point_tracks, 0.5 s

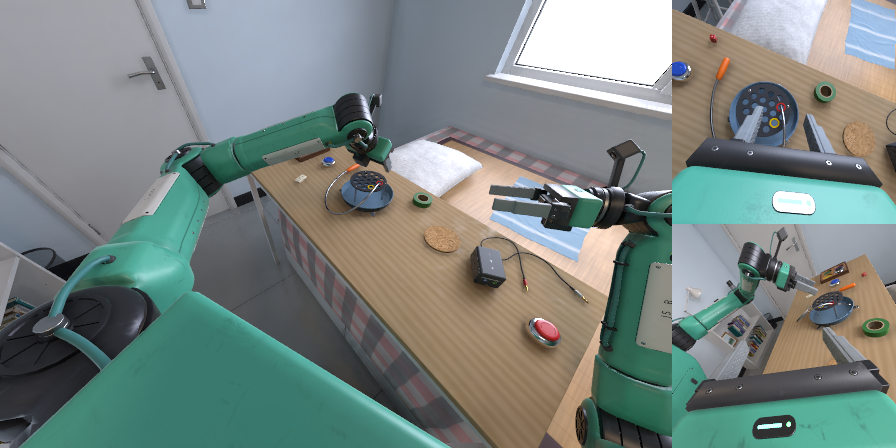R 316 -53 435, -87 -18 46, 50 -33 80, 110. L 118 -173 639, 40 18 90, 77 45 -44, 61. Camera 495, 0 -70 -71
0: (582.8, 204.7, 0.379)
1: (500.7, 204.6, 0.383)
2: (495.1, 188.7, 0.487)
10: (364.4, 140.6, 0.531)
11: (388.7, 167.1, 0.621)
12: (364.5, 157.6, 0.657)

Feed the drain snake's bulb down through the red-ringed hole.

0: (582.8, 204.8, 0.379)
1: (500.6, 204.7, 0.383)
2: (495.1, 188.6, 0.487)
10: (350.5, 133.7, 0.475)
11: (383.5, 156.3, 0.562)
12: (357.1, 146.6, 0.598)
